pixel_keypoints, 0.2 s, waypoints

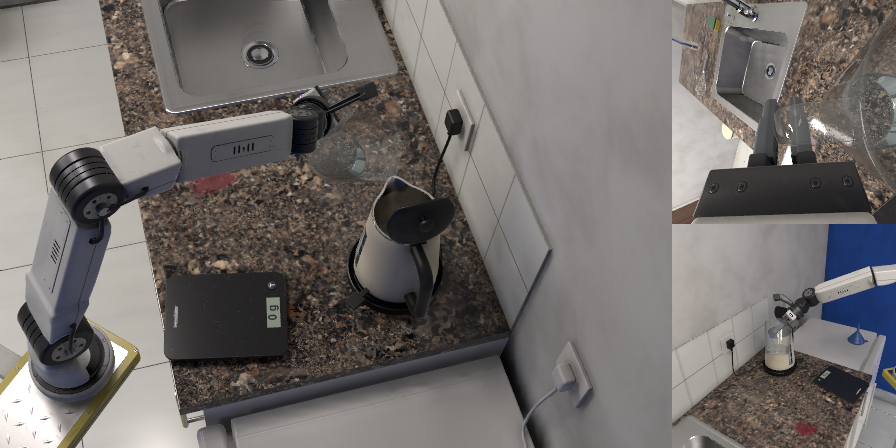R -15 -207 1607, 21 -36 91, 55 81 20, 10. Camera 1591, 5 -52 -85

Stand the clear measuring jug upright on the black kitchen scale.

R457332514479309515486324511
